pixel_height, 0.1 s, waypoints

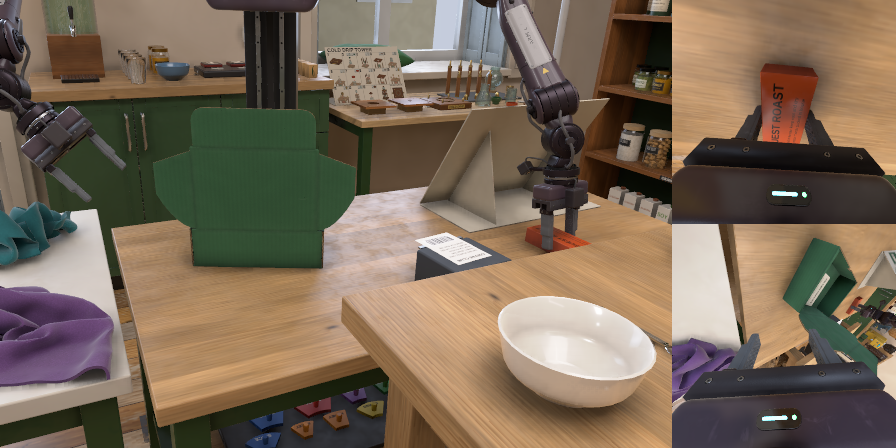R -400 315 940, 70 71 -5, 61 -56 56, 70. L 474 462 1063, 9 98 -15, 87 0 49, 56. Base. Camera 484, 1 38 92, 100 -3 0

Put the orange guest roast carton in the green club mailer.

R101178169500500500500 L559237027499500500492 B500500500
